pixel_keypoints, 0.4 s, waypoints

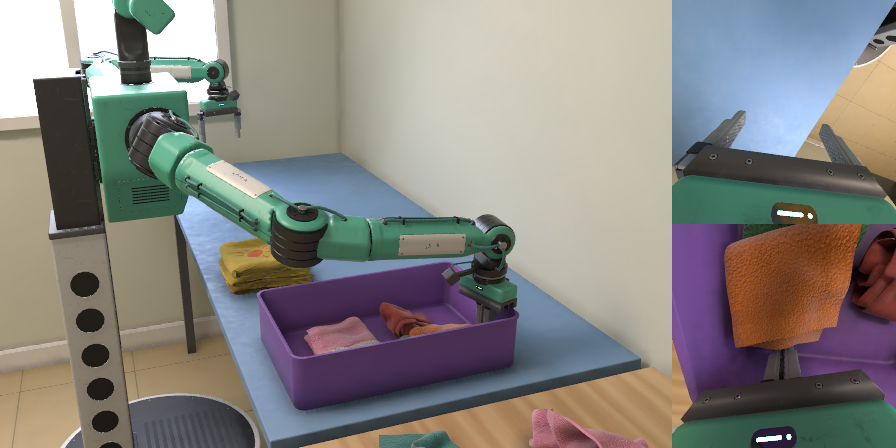R 300 219 1423, 1 94 35, -59 -28 76, 4. L -372 -283 2281, 1 94 34, -84 20 -51, 110. Base. Camera 740, -2 -94 -34

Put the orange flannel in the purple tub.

R650579500654665496639655504 L382313500366372500403364500 B500500500
